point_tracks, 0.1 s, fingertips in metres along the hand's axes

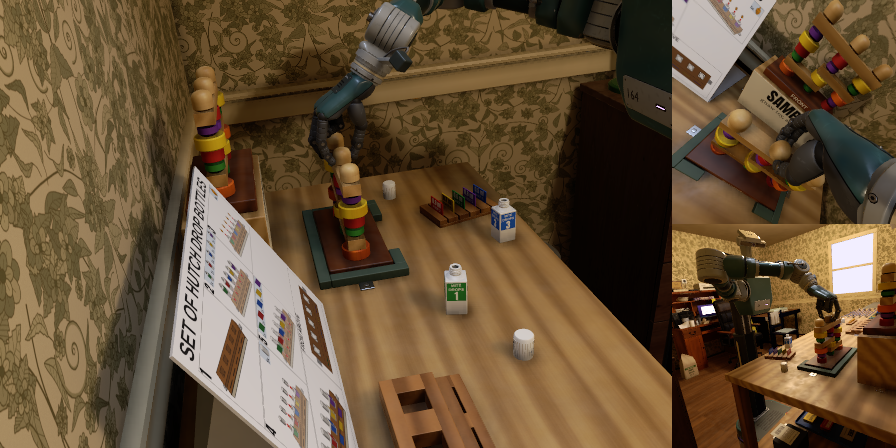R 10 -120 1103, 8 88 46, -97 18 -16, 24, tips 13 28 124, 24 67 125, 6 65 124, -10 43 56, -22 42 51. Base. Camera 572, -10 -89 -45
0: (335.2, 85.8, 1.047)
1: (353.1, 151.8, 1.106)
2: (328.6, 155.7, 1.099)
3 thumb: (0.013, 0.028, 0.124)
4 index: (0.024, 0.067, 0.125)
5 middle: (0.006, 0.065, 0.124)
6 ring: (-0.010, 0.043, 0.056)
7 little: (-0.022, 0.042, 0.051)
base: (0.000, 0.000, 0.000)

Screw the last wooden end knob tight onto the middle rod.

0: (335.2, 86.4, 1.047)
1: (353.6, 152.3, 1.106)
2: (328.4, 156.4, 1.098)
3 thumb: (0.014, 0.027, 0.124)
4 index: (0.024, 0.068, 0.125)
5 middle: (0.005, 0.066, 0.124)
6 ring: (-0.011, 0.043, 0.056)
7 little: (-0.021, 0.041, 0.051)
